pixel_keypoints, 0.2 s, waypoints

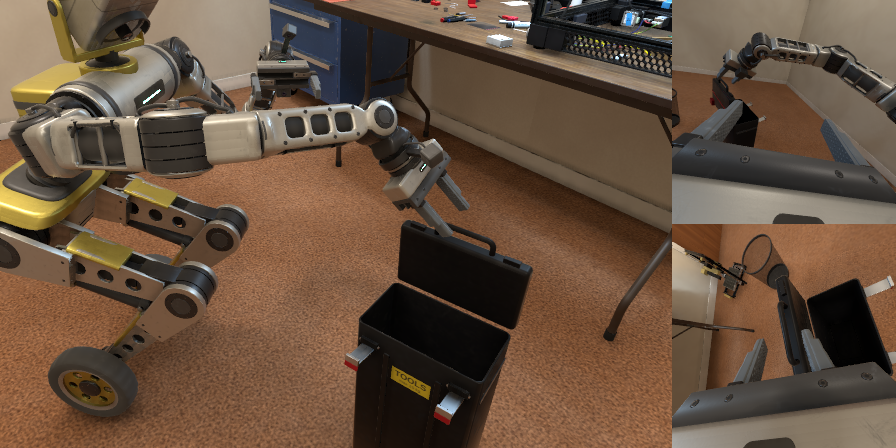R 192 -12 828, 66 69 31, -56 72 -41, 50. L -98 -268 1023, 19 61 -77, -98 7 -19, 110. Camera 1119, 1 -83 -56

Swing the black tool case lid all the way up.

R540400455602450459582500466 L445269499
